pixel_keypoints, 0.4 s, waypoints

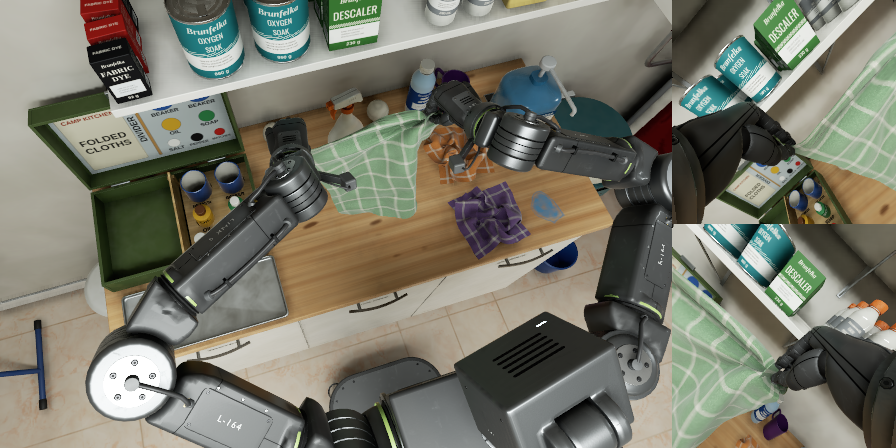R 171 -197 822, -21 1 98, -44 -89 -9, 0, tips 12 31 105, 19 43 106, 1 44 107, -11 38 102, -23 40 92. L -66 -132 793, -6 6 100, 14 99 -5, 0, tips 13 -35 104, 18 -44 106, 3 -34 103, -10 -38 102, -23 -40 92. Base. Camera 2077, 1 -37 -93

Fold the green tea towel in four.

R620317519593350517590334517t504531485i496482491m503490494r500500500l500501500 L459357500462395499460374500t503475487i498517492m500503498r500500500l500500500 B500500500
